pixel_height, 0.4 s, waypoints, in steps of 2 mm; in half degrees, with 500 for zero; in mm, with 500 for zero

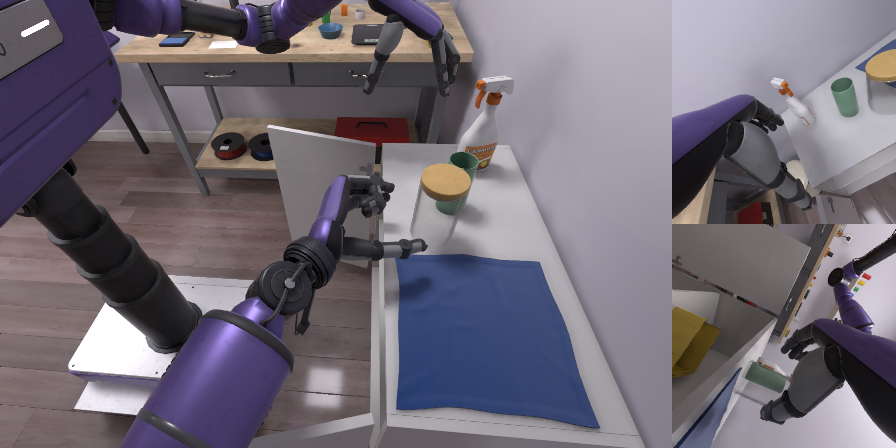R 117 530 479, 92 23 31, -31 -2 95, 136, tips 27 1 218, 41 163 219, 11 163 219, -17 71 115, -37 69 104. L 174 416 847, 0 100 0, -100 0 8, 168, tips 26 19 216, 37 -182 218, 7 -183 219, -22 -184 213, -49 -181 180. Camera 1427, -3 75 66, 100 4 0

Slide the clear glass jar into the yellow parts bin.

R399225432498498499501t500500500m499501500l500500500 L406086505500500500500
